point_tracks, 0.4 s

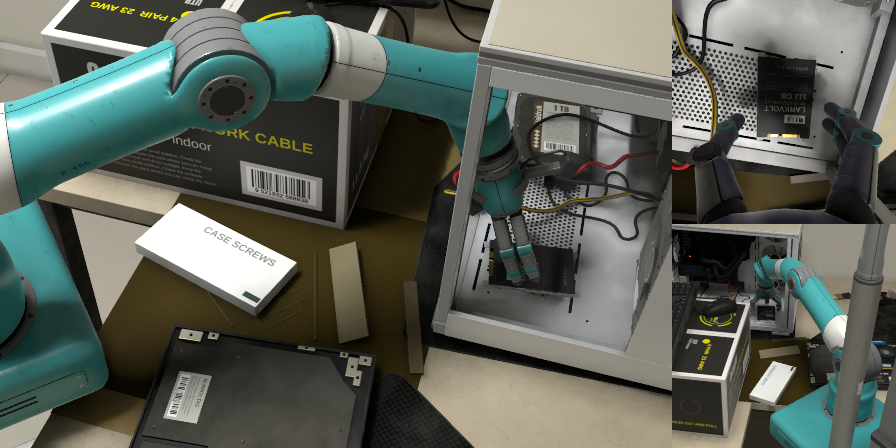R 214 23 1055, 36 69 62, -5 68 -73, 81, tips 0 -49 123, 10 46 123, -10 47 123. Camera 846, 2 -69 -72
0: (493.1, 167.0, 0.981)
1: (514.5, 213.3, 1.092)
2: (523.4, 273.7, 1.019)
3: (0.000, -0.049, 0.123)
4: (0.010, 0.046, 0.123)
5: (-0.010, 0.047, 0.123)

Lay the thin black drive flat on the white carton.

0: (492.7, 184.0, 0.995)
1: (513.9, 228.5, 1.105)
2: (523.0, 287.1, 1.034)
3: (0.000, -0.048, 0.122)
5: (-0.010, 0.045, 0.123)
